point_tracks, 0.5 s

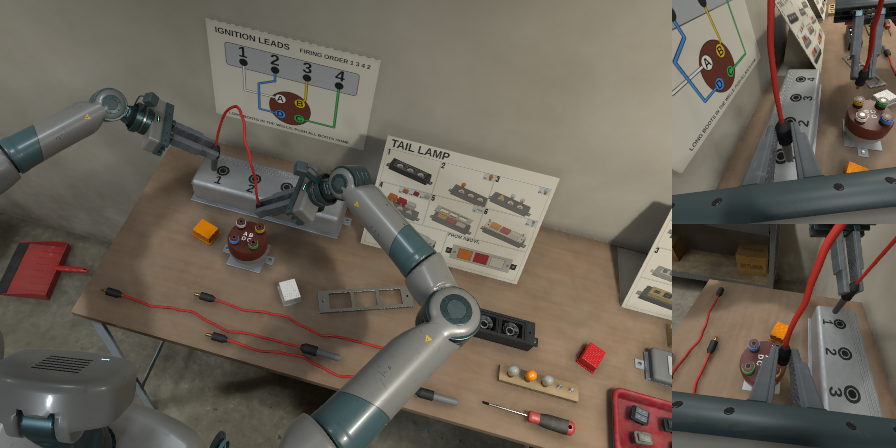R -171 -37 1288, -77 18 61, 26 -78 57, 17. L -305 -183 1360, 78 31 55, 6 83 -55, 21. Base. Camera 1221, 9 -57 -82
0: (299.7, 196.1, 1.215)
1: (259.4, 213.1, 1.278)
2: (264.6, 201.0, 1.299)
10: (166.0, 129.4, 1.293)
11: (211.3, 155.2, 1.348)
12: (212.3, 142.6, 1.371)
base: (0.000, 0.000, 0.000)

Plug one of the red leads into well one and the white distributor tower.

0: (282.1, 203.7, 1.240)
1: (240.2, 212.9, 1.297)
2: (243.3, 206.3, 1.308)
10: (169.4, 133.4, 1.330)
11: (216.6, 150.8, 1.381)
12: (216.8, 144.8, 1.393)
